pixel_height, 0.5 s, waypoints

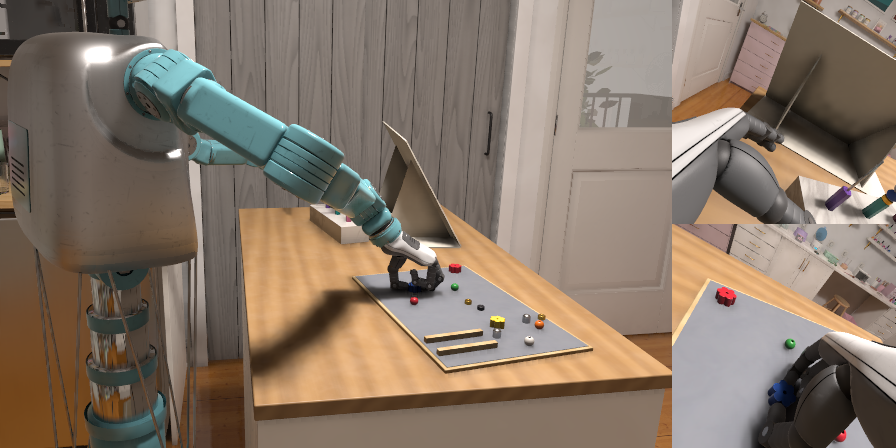R 166 458 1155, 3 99 17, 99 0 -16, 12, tips 18 27 107, 18 64 108, 6 44 69. L -56 368 1757, 48 37 -80, -82 -12 -55, 96, tips 15 12 123, 21 -106 124, 4 -106 125. Base. Camera 463, 0 27 96, 100 -2 0

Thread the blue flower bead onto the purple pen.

R413277033500498500497t500502499i500497499m500500499 L313183094t500500500 B500500500
